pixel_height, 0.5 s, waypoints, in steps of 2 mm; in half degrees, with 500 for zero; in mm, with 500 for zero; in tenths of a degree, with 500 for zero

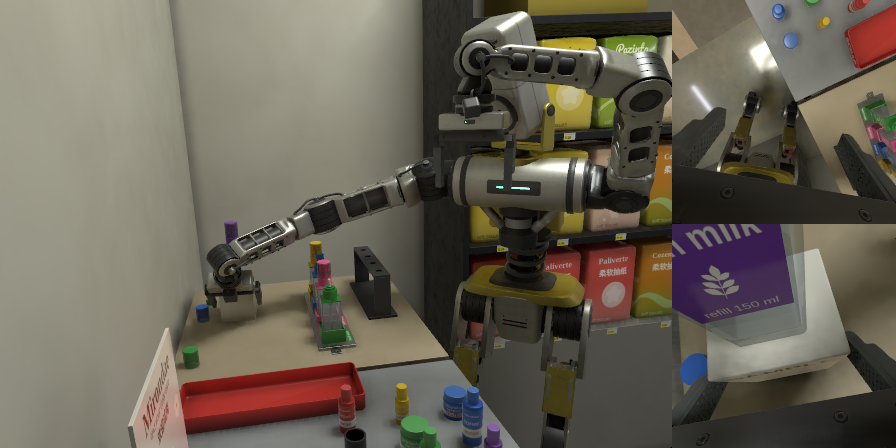R -294 521 1269, -4 77 64, 100 0 6, 110. L 236 159 891, 0 100 0, -86 0 51, 110. Base. Camera 1395, -1 24 97, 100 5 0

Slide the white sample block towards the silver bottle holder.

R237300437501500500474 B500500500
